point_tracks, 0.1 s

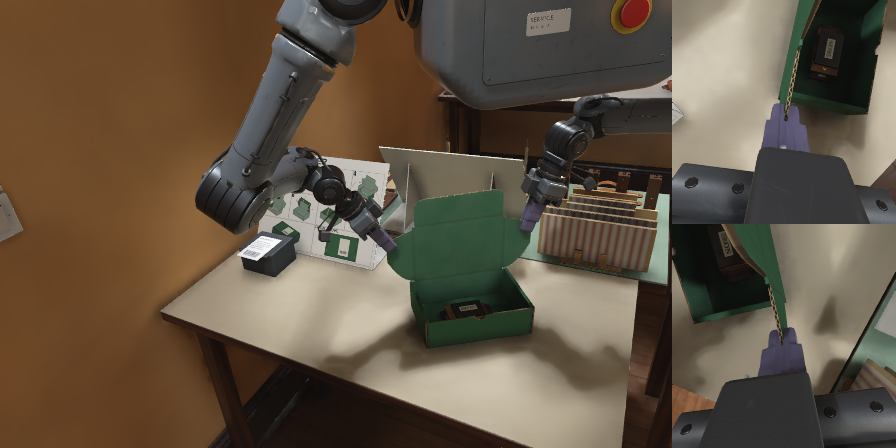R 443 2 1138, -24 86 45, -4 -47 88, 2. L 121 48 1130, 65 63 43, 14 46 -88, 2. Base. Camera 1565, -11 -87 -48
0: (548.0, 177.0, 1.084)
1: (527.6, 225.9, 1.128)
2: (524.0, 221.5, 1.147)
10: (354.4, 210.5, 1.079)
11: (388.6, 245.9, 1.120)
12: (386.4, 241.3, 1.140)
base: (0.000, 0.000, 0.000)

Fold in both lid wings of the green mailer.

0: (551.5, 180.8, 1.066)
1: (528.6, 228.4, 1.118)
2: (526.6, 224.0, 1.136)
10: (356.8, 215.6, 1.058)
11: (390.8, 248.4, 1.110)
12: (387.4, 244.2, 1.128)
